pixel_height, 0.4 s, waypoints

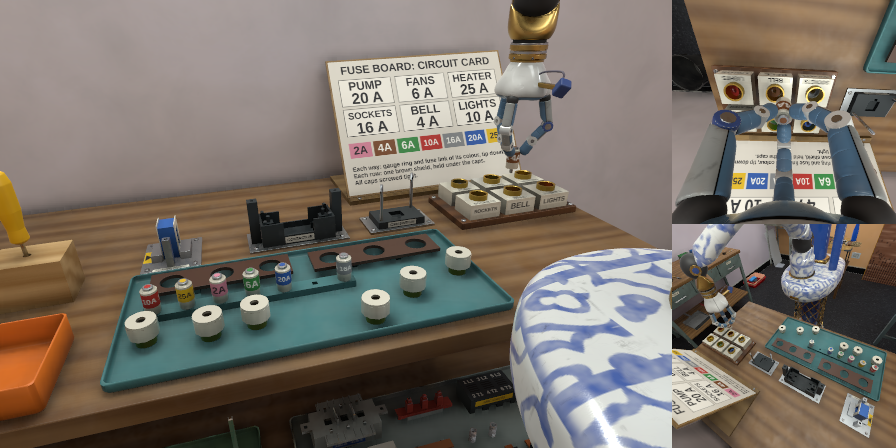R 318 232 797, -2 100 -1, -98 -1 21, 17, tips 0 -17 146, 13 8 145, -14 8 146. Base. Camera 371, -2 43 90, 100 4 0

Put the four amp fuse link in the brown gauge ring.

R516156116501500500485t500510495i491495495m509490494 B500500500
